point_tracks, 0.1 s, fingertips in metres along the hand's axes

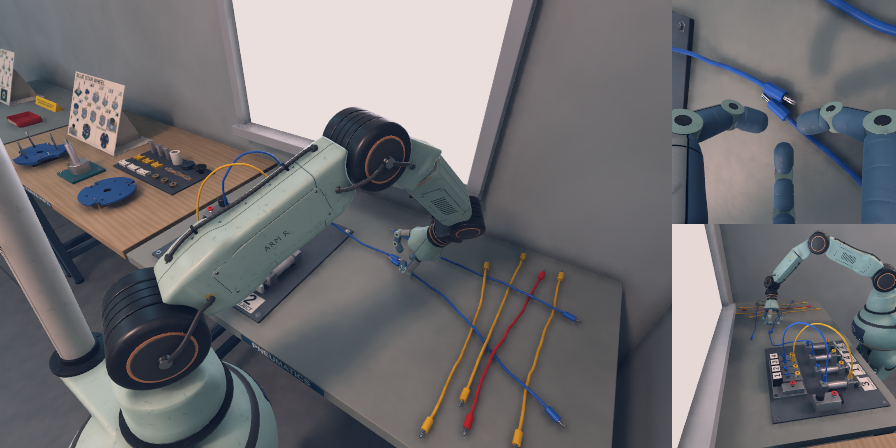R 185 93 966, -36 42 83, 57 81 -16, 28, tips 0 -24 132, 18 10 131, -18 10 131. Base. Camera 693, -1 -80 -60
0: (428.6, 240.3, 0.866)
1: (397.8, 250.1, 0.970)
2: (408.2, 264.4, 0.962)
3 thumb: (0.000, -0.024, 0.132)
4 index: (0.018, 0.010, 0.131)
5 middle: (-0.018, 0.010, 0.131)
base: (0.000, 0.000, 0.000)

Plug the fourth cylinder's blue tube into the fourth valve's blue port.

0: (418.5, 242.1, 0.889)
1: (391.7, 254.2, 0.992)
2: (398.8, 263.9, 0.986)
3 thumb: (0.000, -0.019, 0.130)
4 index: (0.013, 0.008, 0.129)
5 middle: (-0.013, 0.008, 0.129)
